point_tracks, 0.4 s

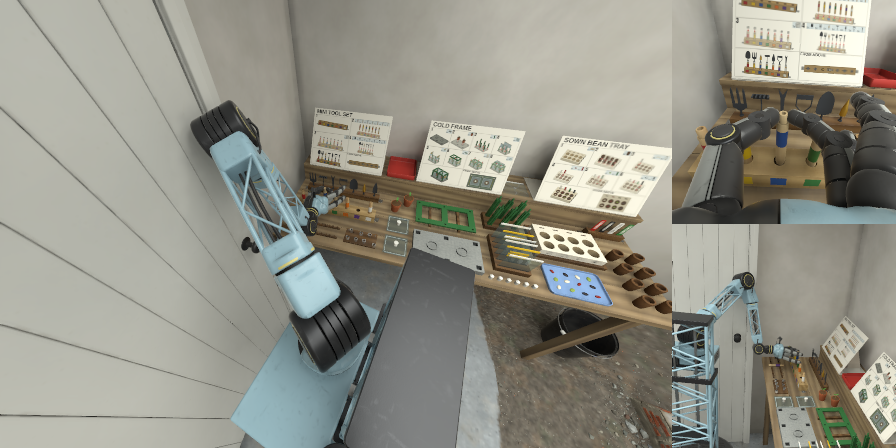R -57 -169 1117, 27 -65 71, 96 19 -18, 8, tips 0 -17 175, 30 95 176, 0 13 177, -30 96 176. Base. Head -63 49. Camera 874, 0 -66 -75
0: (315.8, 203.2, 1.032)
1: (321.0, 188.6, 1.119)
2: (326.3, 189.5, 1.114)
3: (0.000, -0.017, 0.175)
4: (0.030, 0.095, 0.176)
5: (0.000, 0.013, 0.177)
6: (-0.030, 0.096, 0.176)
base: (0.000, 0.000, 0.000)
head: (-1.100, 0.851)

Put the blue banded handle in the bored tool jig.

0: (316.4, 205.4, 1.041)
1: (322.3, 190.8, 1.128)
2: (326.1, 191.5, 1.124)
3: (0.000, -0.007, 0.171)
5: (0.000, 0.001, 0.173)
base: (-0.001, 0.000, -0.001)
head: (-1.098, 0.851)
